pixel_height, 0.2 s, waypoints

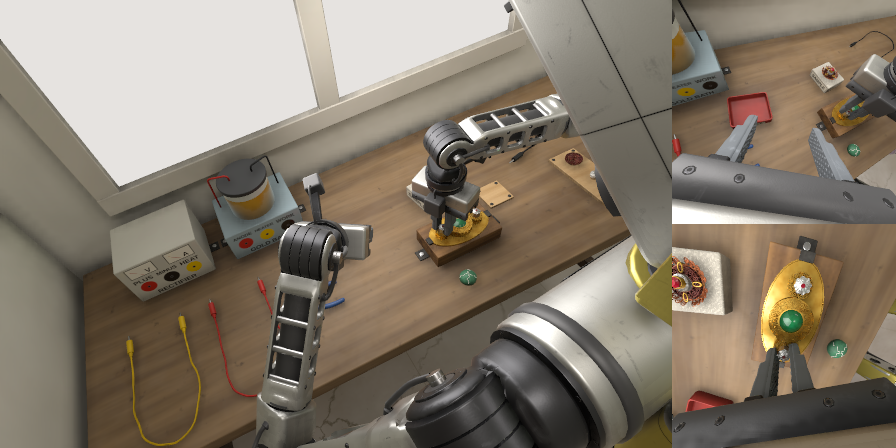R 106 667 518, 0 100 0, 77 0 -64, 15. L -72 563 444, 14 72 68, 98 -1 -20, 66. Base. Camera 737, -12 77 63, 99 16 0

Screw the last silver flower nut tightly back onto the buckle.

R442225069500500500516 L346231173 B500500500
